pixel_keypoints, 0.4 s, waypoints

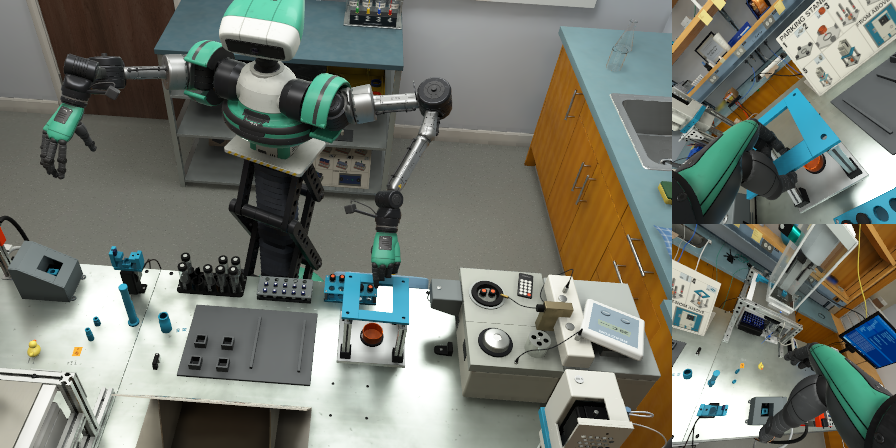R -634 -155 1508, -4 72 70, -43 62 -66, 96, tips 15 -12 123, 21 106 124, 4 106 125, -13 107 122, -28 104 102. L 111 151 1683, -4 79 61, 7 -61 79, 15, tips 15 -26 124, 15 -65 126, 7 -45 62, -10 -42 56, -22 -42 51. Base. Camera 1468, 4 -72 -70

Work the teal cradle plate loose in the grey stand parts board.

R228343500 L543535503539581501539589507t502480494i504522492m500500500r500500500l500500500 B500500500
